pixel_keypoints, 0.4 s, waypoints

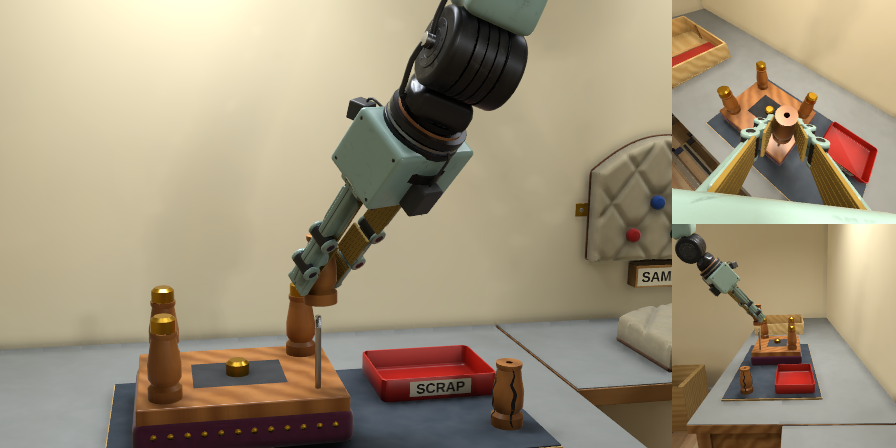R -17 57 1060, -45 65 61, 74 -12 67, 40. Base. Camera 1268, 1 -98 -18

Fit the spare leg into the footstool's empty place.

R529532509469630511498619505 B500500500
